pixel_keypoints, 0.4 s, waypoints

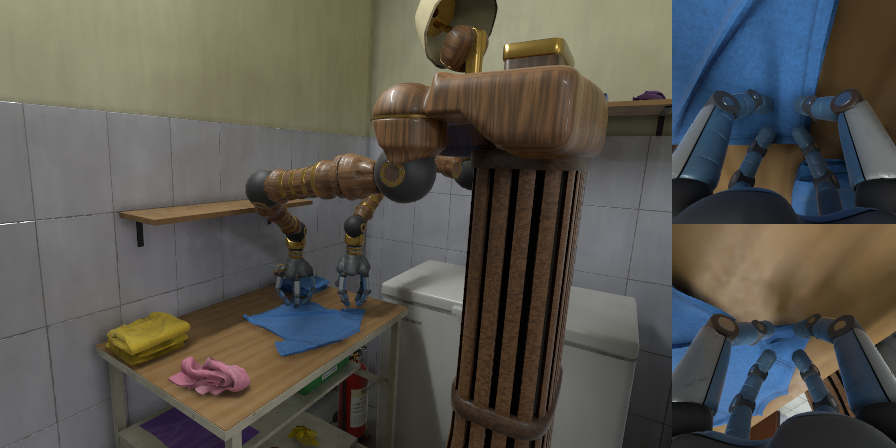R 62 286 1491, -2 99 17, 76 13 -64, 40, tips 0 -30 179, 30 0 178, 0 29 179, -29 0 178. L -158 304 1550, -2 98 18, -99 1 -17, 42, tips 0 31 179, 30 0 179, 0 -31 179, -30 0 179. Base. Camera 592, 3 -98 -17

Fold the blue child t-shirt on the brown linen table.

R516575503508616505523623501t500500500i500500500m500500500r499500500 L458568509450611509466610508t500500500i500500500m500500500r499500500 B500500500
